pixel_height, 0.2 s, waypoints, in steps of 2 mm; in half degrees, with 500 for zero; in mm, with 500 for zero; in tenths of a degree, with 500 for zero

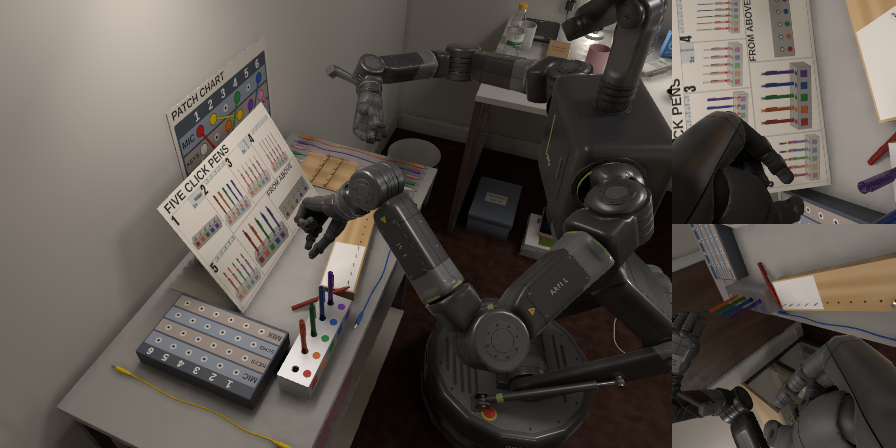R 88 648 973, 24 -32 -92, -27 88 -38, 4, tips 15 33 124, 16 61 125, 6 43 75, -10 40 66, -21 39 60. L -45 713 662, -46 82 -33, 33 -18 -92, 4, tips 15 -33 124, 15 -61 125, 6 -44 75, -10 -40 66, -22 -39 59. Base. Camera 1695, 0 70 71, 100 0 0

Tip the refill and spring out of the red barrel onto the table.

R373128523500500500501t500500500i500500500m500500500r500500500l500501499 L304243487505498480501t500500500i500500500m500500500r500499500l500500500
